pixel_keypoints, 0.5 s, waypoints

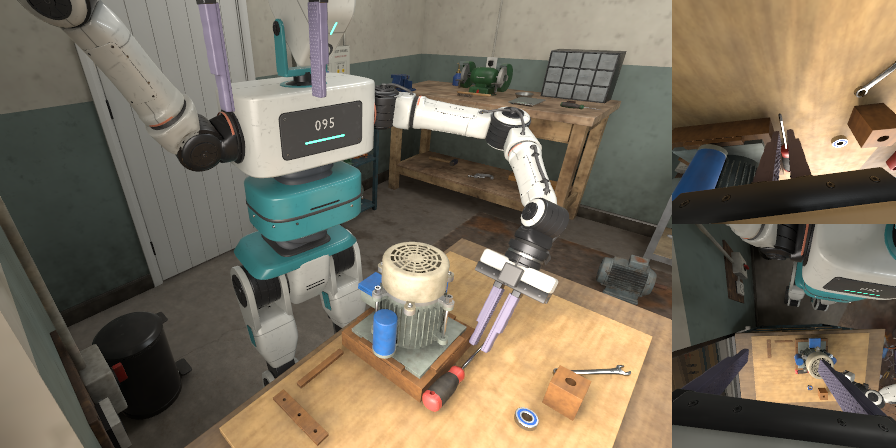R -82 -177 511, 2 87 49, 82 -29 48, 128. L 277 224 711, -40 91 11, 70 38 -60, 13. Base. Camera 597, -2 -87 -49

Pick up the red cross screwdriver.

L670600512650690512634675511
